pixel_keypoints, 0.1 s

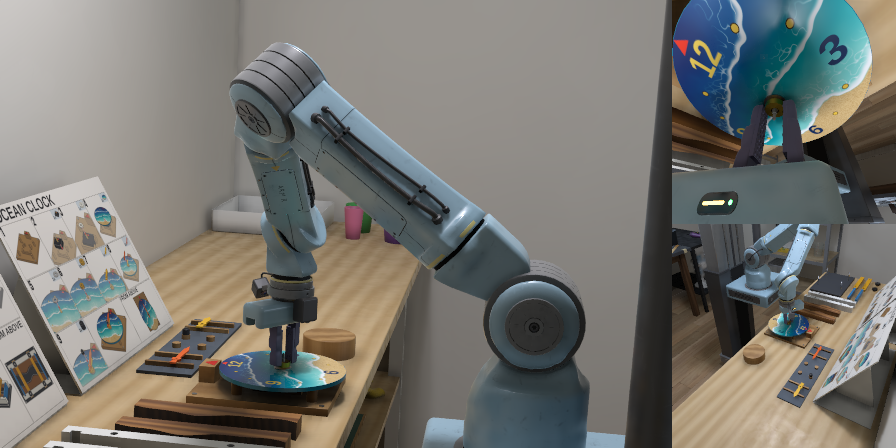R -72 197 1673, -5 99 15, 70 -7 71, 19. Base. Camera 534, 5 -99 -17

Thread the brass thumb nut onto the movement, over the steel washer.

R456578499447696504458693495 B500500500
